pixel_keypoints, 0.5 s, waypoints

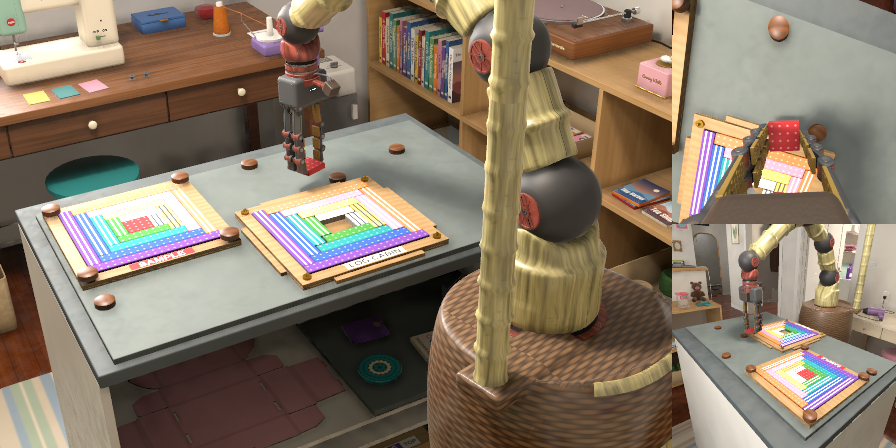R -58 -135 1911, 5 88 47, 67 -38 64, 48. Base. Camera 920, -3 -87 -50

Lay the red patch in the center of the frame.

R490353441479448443506436437 B500500500
